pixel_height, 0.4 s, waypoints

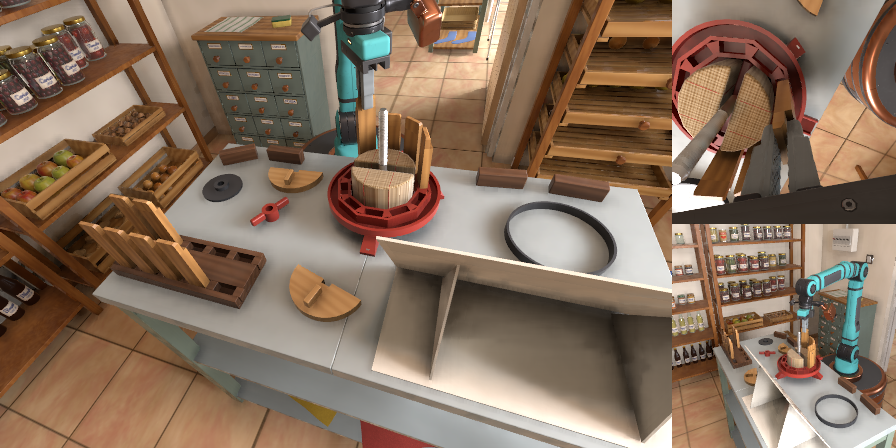R 25 297 581, 0 100 0, -31 0 95, 8. Camera 508, -8 74 67, 99 10 0

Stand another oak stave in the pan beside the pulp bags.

R366100211500500500492
